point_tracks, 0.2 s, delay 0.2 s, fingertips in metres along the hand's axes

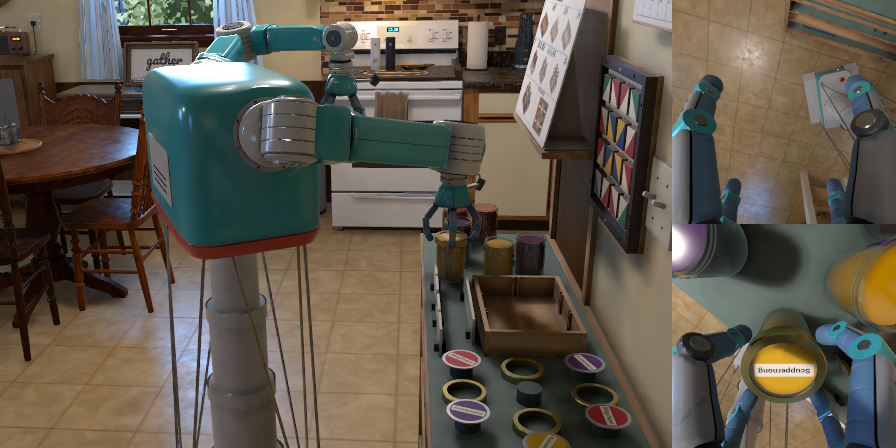R 258 28 1693, 1 94 33, -11 33 -94, 77, tips 0 -45 123, 45 0 123, 0 45 123, -45 0 123. L 15 -253 1913, 2 95 32, 81 17 -55, 126, tips 0 73 123, 73 0 123, 0 -73 123, -73 0 123. Base. Camera 687, -2 -95 -32
0: (452.6, 184.1, 1.654)
1: (449.6, 228.5, 1.738)
2: (451.1, 243.3, 1.648)
3 thumb: (0.000, -0.045, 0.123)
4 index: (0.045, 0.000, 0.123)
5 middle: (0.000, 0.045, 0.123)
6 ring: (-0.045, 0.000, 0.123)
10: (340.0, 75.1, 1.875)
11: (365.0, 125.9, 1.872)
12: (317.6, 120.2, 1.954)
13 thumb: (0.000, 0.073, 0.123)
14 index: (0.073, 0.000, 0.123)
15 middle: (0.000, -0.073, 0.123)
16 ring: (-0.073, 0.000, 0.123)
base: (0.000, 0.000, 0.000)

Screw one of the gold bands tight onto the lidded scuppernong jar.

0: (452.3, 184.0, 1.653)
1: (438.6, 229.6, 1.731)
2: (462.5, 241.8, 1.655)
3 thumb: (0.000, -0.041, 0.123)
4 index: (0.041, 0.000, 0.123)
5 middle: (0.000, 0.041, 0.123)
6 ring: (-0.041, 0.000, 0.123)
10: (340.0, 75.1, 1.874)
11: (365.0, 125.9, 1.872)
12: (317.6, 120.2, 1.953)
